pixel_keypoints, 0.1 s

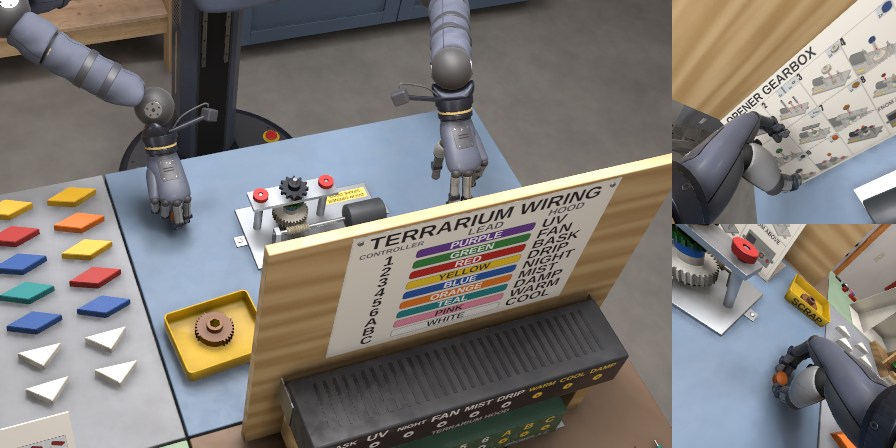R -308 -19 1965, -13 62 78, 36 76 -54, 16, tips 15 32 124, 23 62 125, 6 63 125, -10 40 63, -21 39 57. L 195 -63 1821, -13 62 78, -36 -76 54, 59, tips 15 -10 124, 24 -83 126, 7 -83 125, -10 -40 66, -21 -39 59. Camera 1571, 13 -62 -78

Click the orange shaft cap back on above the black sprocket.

R343416495341472493344484497t501507499i499497499m500496499r500500498l501500498 L622379500599425499615469501t500500500i500500500m500500500r500500500l500500500
